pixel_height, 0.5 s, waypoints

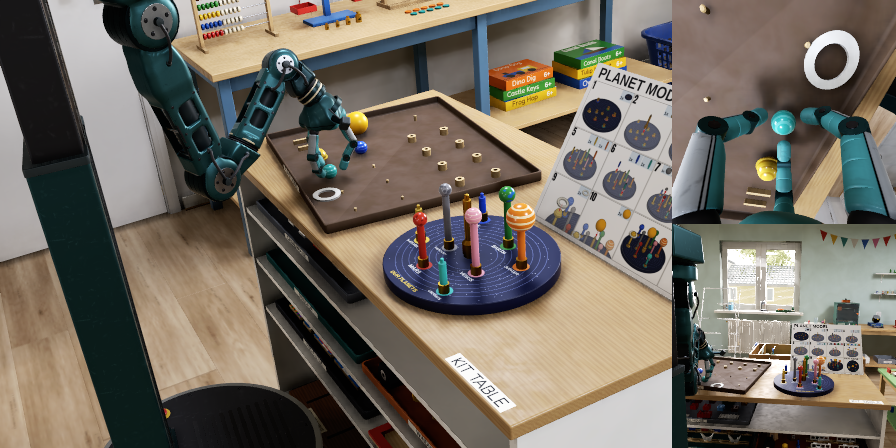R -107 720 1664, -1 100 0, -100 -1 -5, 45, tips 0 -31 153, 27 16 152, -27 15 152. Base. Camera 755, -6 46 89, 99 12 0

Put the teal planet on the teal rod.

R328168026500500500492t500507499i495498500m505498500 B500500500
